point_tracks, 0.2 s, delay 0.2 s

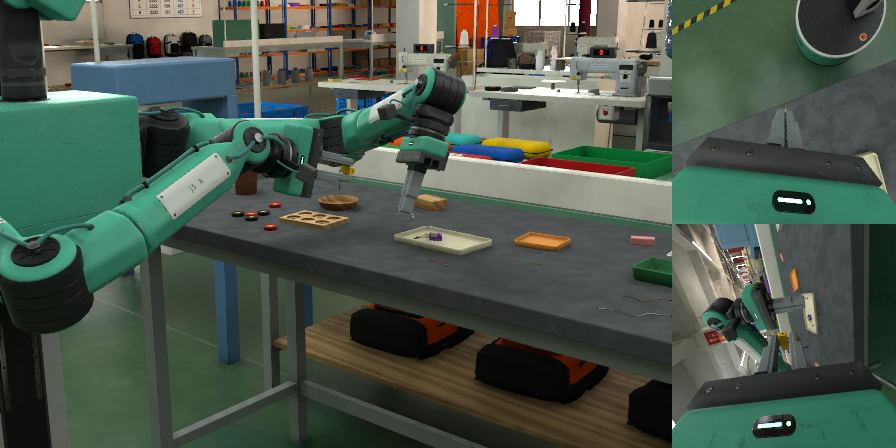R 12 -91 1428, 76 10 64, -19 98 7, 16. L 123 -32 1506, -28 96 -1, -29 -8 95, 1. Camera 458, -1 -97 -24
0: (285.1, 157.2, 1.351)
1: (344.6, 157.6, 1.427)
2: (340.4, 179.1, 1.430)
10: (424.6, 139.3, 1.507)
11: (403.0, 204.5, 1.516)
12: (407.4, 205.2, 1.496)

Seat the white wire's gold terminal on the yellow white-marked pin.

0: (285.0, 157.2, 1.351)
1: (343.6, 162.4, 1.428)
2: (341.2, 174.4, 1.429)
10: (419.0, 124.8, 1.532)
11: (384.3, 181.6, 1.519)
12: (393.6, 184.8, 1.508)
